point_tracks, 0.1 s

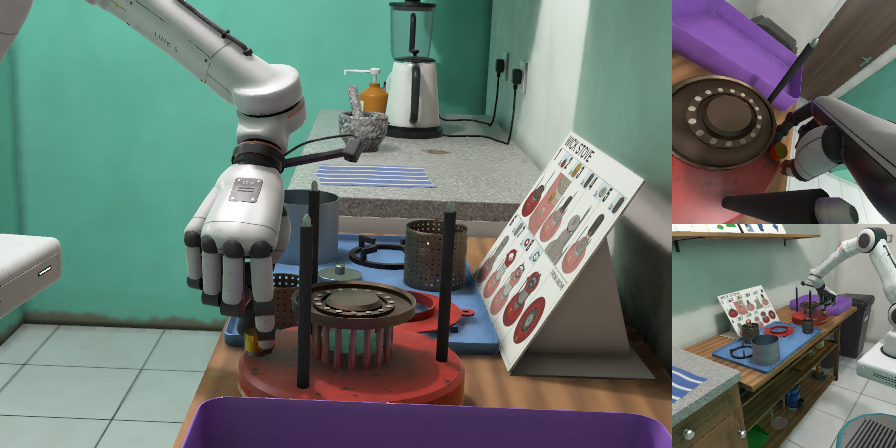R -95 125 1181, -3 97 23, -19 22 -96, 8, tips 2 46 176, 40 89 178, 9 63 98, -14 59 88, -31 59 79. Camera 492, 3 -97 -24
0: (256.2, 230.4, 1.153)
1: (258.4, 324.2, 1.195)
2: (252.1, 332.0, 1.168)
3: (0.002, 0.046, 0.176)
4: (0.040, 0.089, 0.178)
5: (0.009, 0.063, 0.098)
6: (-0.014, 0.059, 0.088)
7: (-0.031, 0.059, 0.079)

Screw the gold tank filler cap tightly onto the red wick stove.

0: (256.0, 230.3, 1.153)
1: (257.4, 325.3, 1.191)
2: (252.9, 330.7, 1.172)
3: (0.005, 0.056, 0.175)
4: (0.038, 0.079, 0.176)
5: (0.009, 0.063, 0.097)
